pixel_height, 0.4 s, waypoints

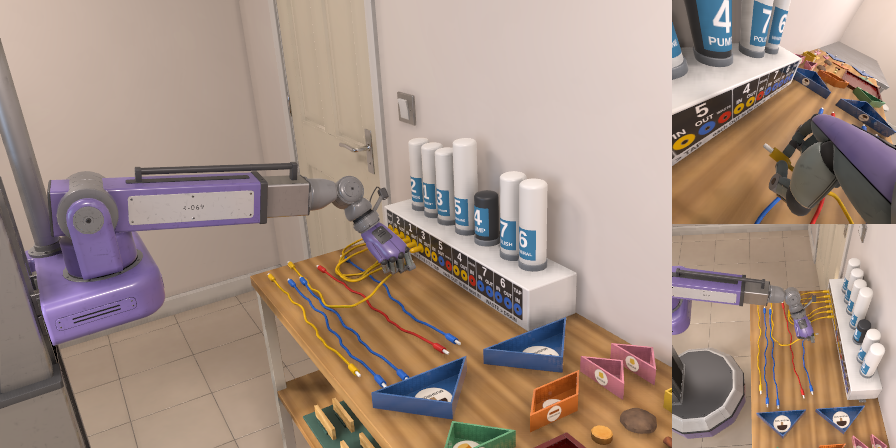R 78 707 1387, 16 96 24, 58 10 -81, 0, tips 20 37 104, 19 58 104, 7 32 70, -8 29 63, -17 31 56. Base. Camera 767, -4 38 92, 99 11 0

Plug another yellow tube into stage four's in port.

R373277038501476500500t502525479i506478483m500500500r500500499l500500501 B500500500
